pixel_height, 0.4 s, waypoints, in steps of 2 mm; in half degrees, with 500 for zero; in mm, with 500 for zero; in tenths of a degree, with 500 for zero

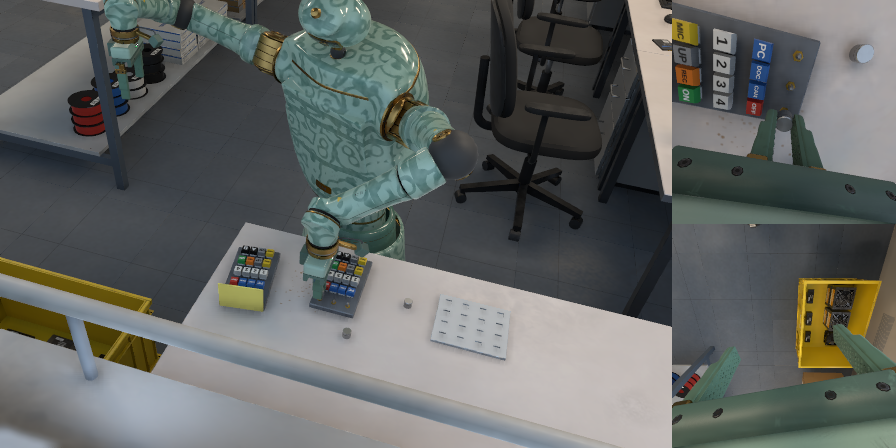R -475 823 1492, 0 100 0, -5 0 -100, 110. L 33 1030 982, 1 100 0, -29 0 -96, 18. Base. Camera 1817, 4 65 76, 100 -7 0

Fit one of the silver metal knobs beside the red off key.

R132082497500500500500 L318292388500500501482 B500500500
